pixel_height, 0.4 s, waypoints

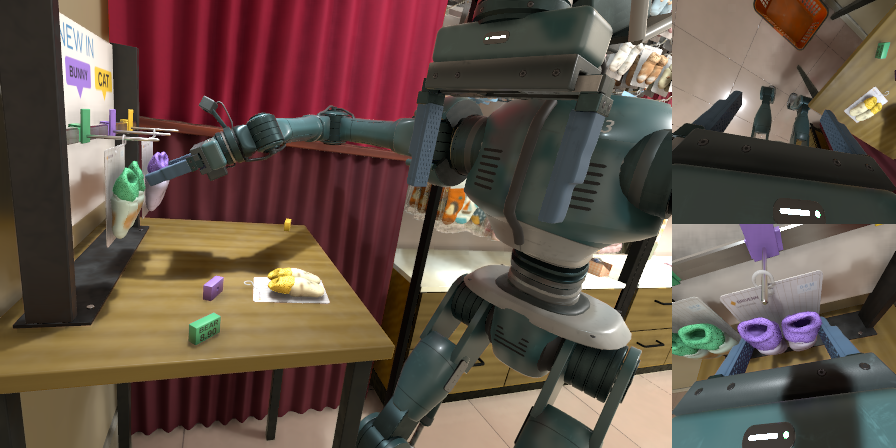R -311 126 642, -84 47 -26, -30 0 95, 86. L 122 30 285, 0 100 0, -62 0 79, 110. Base. Camera 304, 4 26 96, 99 -14 0

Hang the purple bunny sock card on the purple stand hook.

R147174174501500500484 L475186274 B500500500
